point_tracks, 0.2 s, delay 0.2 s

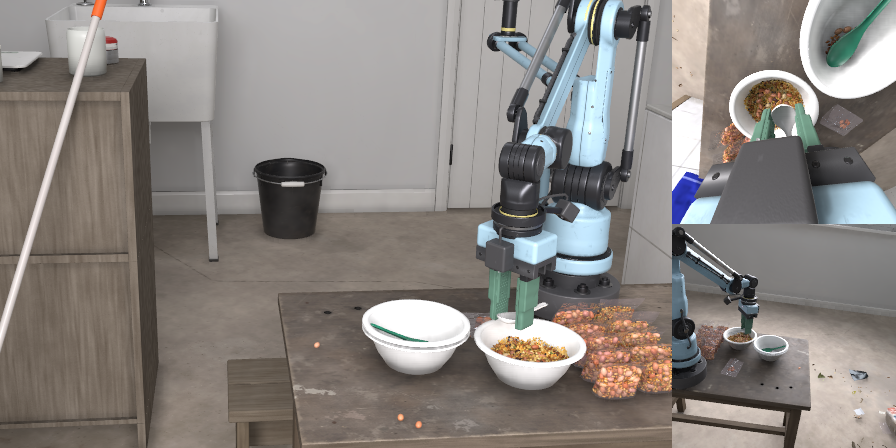R 238 121 1223, 1 93 36, -67 -26 69, 32. Camera 597, 3 -95 -32
0: (516.3, 230.1, 1.180)
1: (526.3, 319.1, 1.205)
2: (495.5, 306.5, 1.241)

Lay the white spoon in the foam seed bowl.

0: (524.0, 244.0, 1.167)
1: (532.0, 332.9, 1.194)
2: (505.1, 321.9, 1.225)
